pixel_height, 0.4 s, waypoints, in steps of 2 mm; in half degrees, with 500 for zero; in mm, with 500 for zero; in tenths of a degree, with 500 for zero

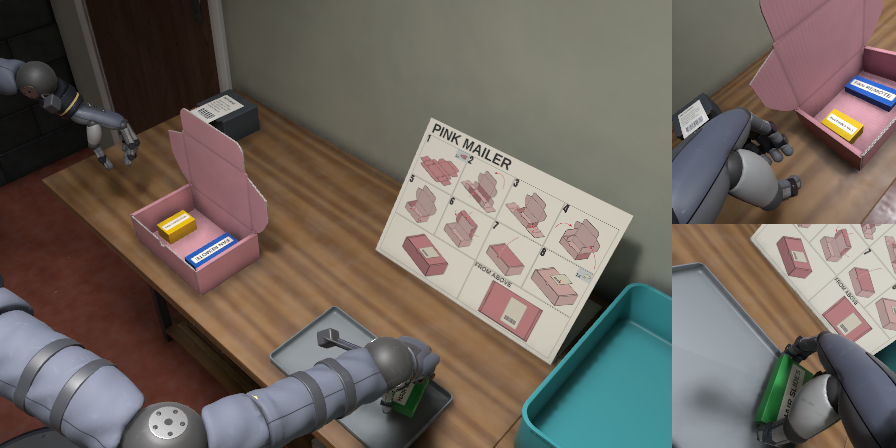R 102 920 618, 0 100 0, 47 0 88, 80, tips 15 1 125, 24 95 126, 7 96 125, -10 40 61, -21 40 55. L -466 827 1111, 10 97 -24, -92 0 -40, 24, tips 15 -27 124, 21 -66 125, 4 -66 125, -12 -67 121, -28 -69 109. Base. Camera 1750, 0 67 74, 100 0 0

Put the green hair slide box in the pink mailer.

R368343443500504500485t500512500i499493501m500495500r500501496l500500497 L117160462500500500501t500500500i500500500m500500500r500500500l500500500 B500500500
